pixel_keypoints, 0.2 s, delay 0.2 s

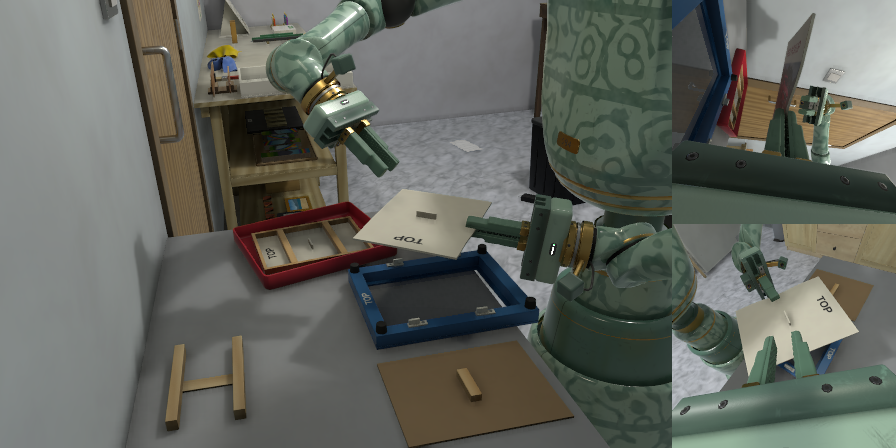R 71 -88 880, 65 74 -18, -61 37 -70, 20. L 196 4 841, -95 -18 27, 4 -89 -46, 2. Base. Camera 506, -6 -90 -43

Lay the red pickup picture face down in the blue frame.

R528329426584423459574437454 L725528500638495501635511499 B500500500
